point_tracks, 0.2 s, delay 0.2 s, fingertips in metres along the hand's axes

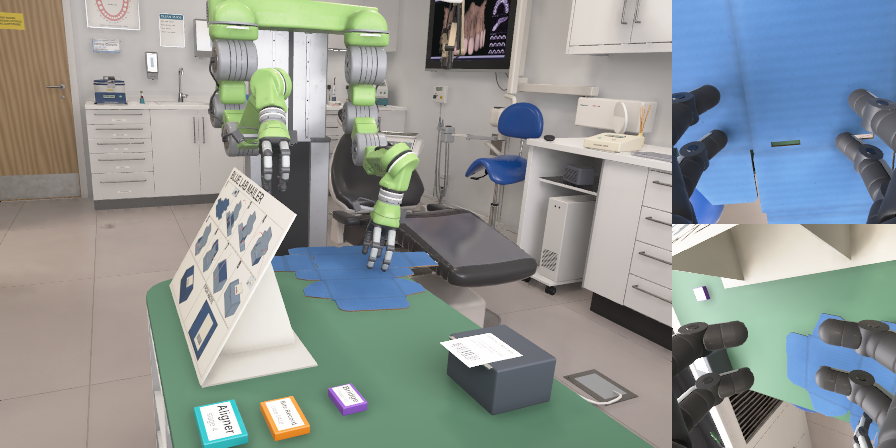R -130 -79 1156, 8 95 -30, -17 31 93, 43, tips 18 -30 131, 18 30 131, -18 30 131, -18 -30 131. L 99 86 1371, -22 94 24, -7 -26 96, 89, tips 18 53 147, 18 -53 147, -18 -52 147, -18 49 147. Base. Camera 1216, 3 -96 -27
0: (272.4, 136.2, 1.193)
1: (275.8, 180.6, 1.127)
2: (273.9, 191.7, 1.186)
3 thumb: (0.018, -0.030, 0.131)
4 index: (0.018, 0.030, 0.131)
5 middle: (-0.018, 0.030, 0.131)
6 ring: (-0.018, -0.030, 0.131)
10: (385.3, 211.9, 1.342)
11: (371.0, 249.8, 1.423)
12: (376.7, 263.7, 1.318)
13 thumb: (0.018, 0.053, 0.147)
14 index: (0.018, -0.053, 0.147)
15 middle: (-0.018, -0.052, 0.147)
16 ring: (-0.018, 0.049, 0.147)
base: (0.000, 0.000, 0.000)

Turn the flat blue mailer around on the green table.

0: (272.5, 136.3, 1.192)
1: (275.9, 180.7, 1.126)
2: (273.9, 191.8, 1.186)
10: (385.4, 215.8, 1.347)
11: (370.1, 253.1, 1.429)
12: (376.8, 267.4, 1.324)
15 middle: (-0.018, -0.047, 0.147)
16 ring: (-0.018, 0.062, 0.147)
